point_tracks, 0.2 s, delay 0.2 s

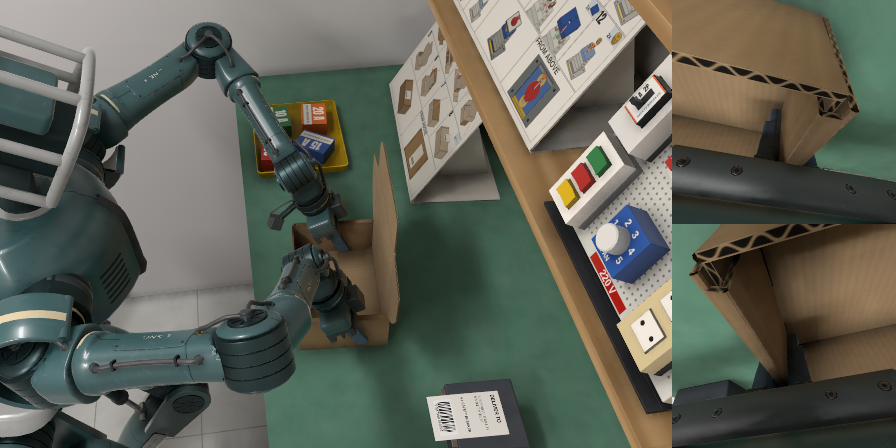R 42 192 1329, 43 60 67, -7 -72 69, 9. L 12 37 1497, 41 61 68, -8 -71 70, 10. Base. Camera 1946, 0 -69 -72
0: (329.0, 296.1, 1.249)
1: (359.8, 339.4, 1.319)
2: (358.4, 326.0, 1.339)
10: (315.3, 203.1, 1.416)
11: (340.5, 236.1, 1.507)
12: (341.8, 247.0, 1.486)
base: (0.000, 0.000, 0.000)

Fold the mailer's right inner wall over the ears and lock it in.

0: (330.6, 309.7, 1.270)
1: (359.7, 351.9, 1.341)
2: (358.3, 338.5, 1.361)
10: (315.0, 207.4, 1.425)
11: (340.4, 240.1, 1.516)
12: (341.8, 250.6, 1.496)
